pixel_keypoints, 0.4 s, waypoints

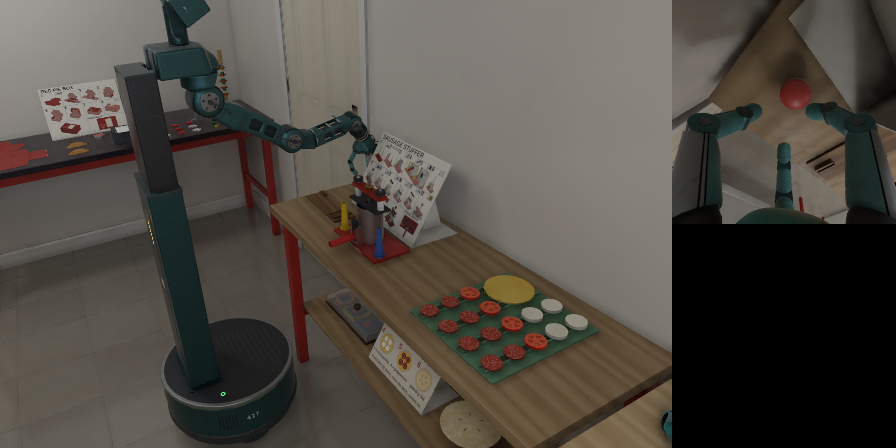R 120 -211 2183, 5 89 46, -71 35 -61, 60, tips 0 -38 152, 33 19 153, -33 19 152. Base. Camera 906, -5 -89 -46

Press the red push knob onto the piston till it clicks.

R530382499538420500523429497t500500500i500500500m500500500 B500500500
